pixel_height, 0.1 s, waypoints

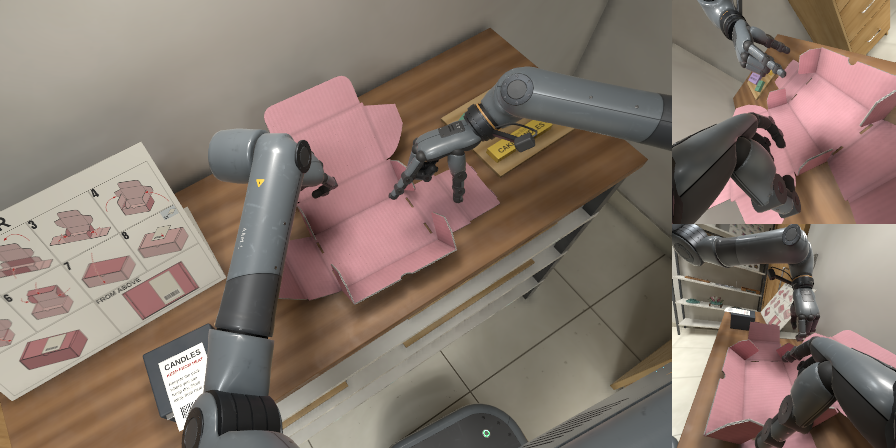R 103 740 458, -21 89 -40, -98 -21 5, 70, tips 18 -13 122, 29 104 124, 6 44 75, -13 40 66. L -121 739 456, -24 97 10, -85 -16 -51, 25, tips 17 -18 107, 27 -75 109, 6 -44 75, -13 -40 67. Base. Camera 858, -7 88 48, 100 7 0

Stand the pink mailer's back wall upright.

R419194118513488496499t500500501i500502500m500500500r500500500 L298197119500500500500t500500500i500500500m500500500r500500499 B500500500
